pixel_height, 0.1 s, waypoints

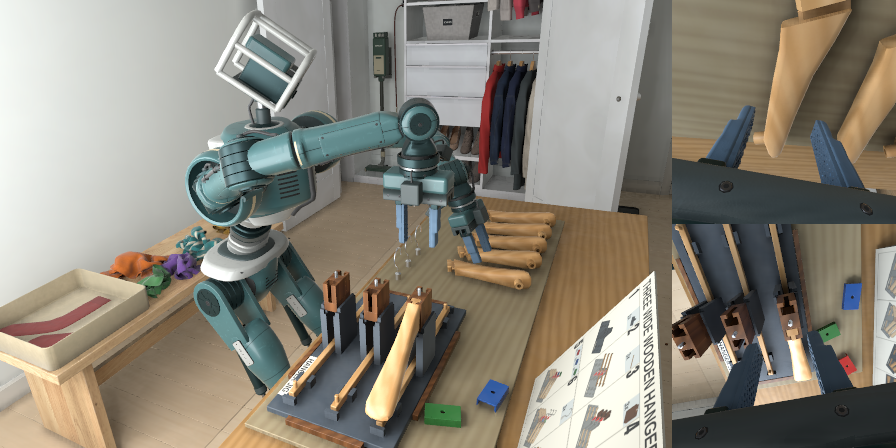R 124 393 835, 1 100 0, 89 -1 -45, 44. L 326 593 1152, 33 92 -19, 59 -5 81, 54. Base. Camera 678, -2 40 92, 100 6 0

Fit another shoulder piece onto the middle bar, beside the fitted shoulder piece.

R417236284 L481253080500501499500 B500500500
